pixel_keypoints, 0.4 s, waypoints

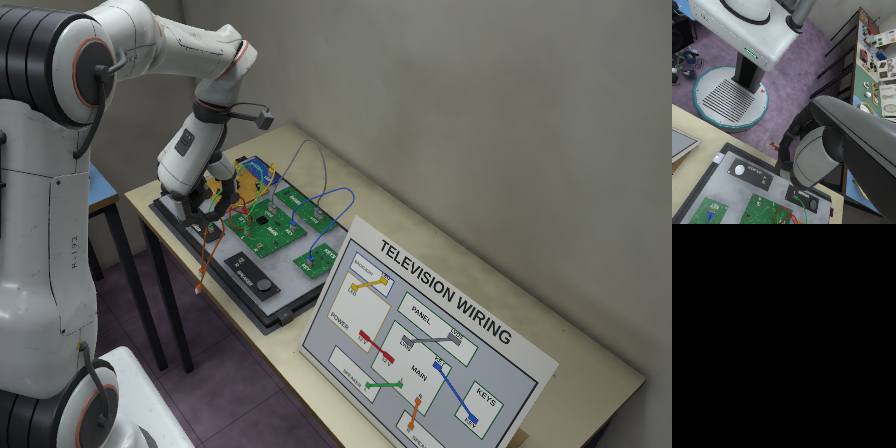R -215 -13 1084, 19 62 76, -78 57 -27, 0, tips 24 57 155, 27 73 157, 9 65 88, -14 62 79, -31 60 72. Base. Camera 967, 0 -74 -67

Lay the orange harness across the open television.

R353420502381482503373492503t504525484i505475482m500500500r500500500l500500499 B500500500
